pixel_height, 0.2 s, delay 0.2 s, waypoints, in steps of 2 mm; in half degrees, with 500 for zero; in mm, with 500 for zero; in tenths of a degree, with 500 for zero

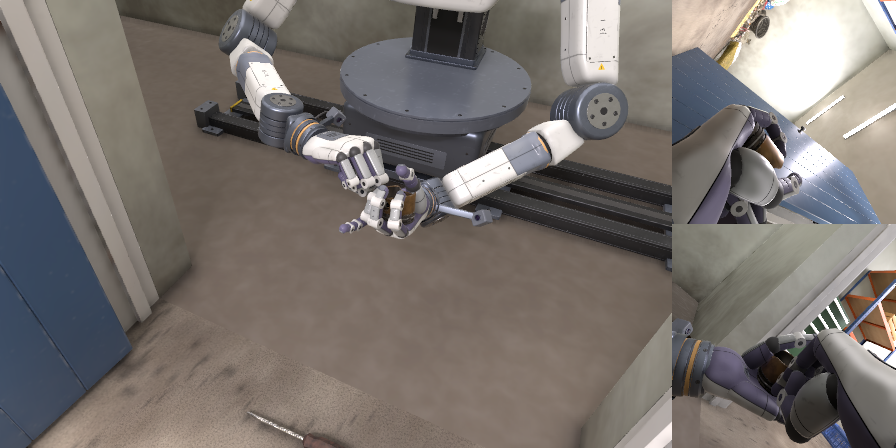R 69 445 545, 46 65 -60, 56 -74 -38, 0, tips 21 44 80, 18 43 122, 6 44 74, -10 40 67, -22 38 60. L 83 386 510, -27 -93 -24, 47 -34 81, 14, tips 16 -28 124, 22 -53 99, 3 -61 115, -12 -51 95, -37 -120 88. Base. Camera 746, 0 67 74, 100 -1 0

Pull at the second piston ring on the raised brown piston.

R381199150502500501500t500500501i502489494m500500501r500500500l500500500 L393175187504499504501t497503501i500501499m500501500r500503496l500500500 B500500500
